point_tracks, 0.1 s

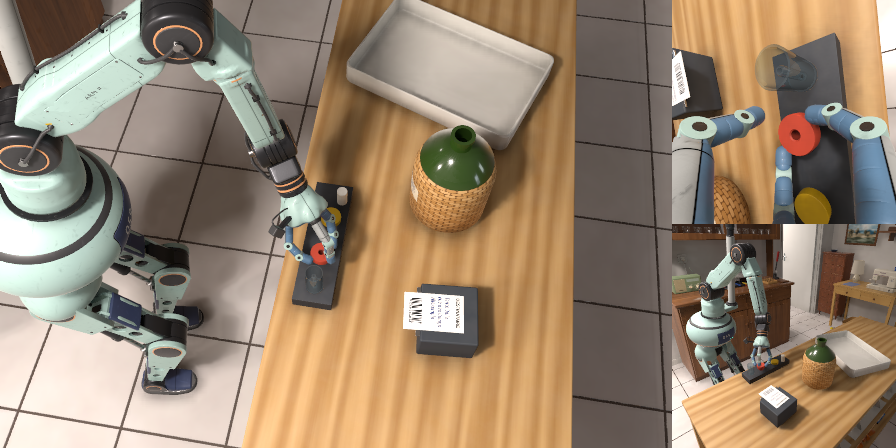R -25 57 1469, 36 82 45, -45 -26 85, 46, tips 0 -30 146, 28 16 146, -28 16 146. Base. Camera 1381, 0 -49 -87
0: (299.2, 201.7, 1.416)
1: (329.7, 256.7, 1.441)
2: (315.2, 246.8, 1.498)
3: (0.000, -0.030, 0.146)
4: (0.028, 0.016, 0.146)
5: (-0.028, 0.016, 0.146)
base: (0.000, 0.000, 0.000)

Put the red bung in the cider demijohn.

0: (299.2, 201.7, 1.416)
1: (327.8, 255.4, 1.448)
2: (316.9, 248.0, 1.491)
3: (0.000, -0.027, 0.145)
4: (0.023, 0.013, 0.145)
5: (-0.023, 0.013, 0.145)
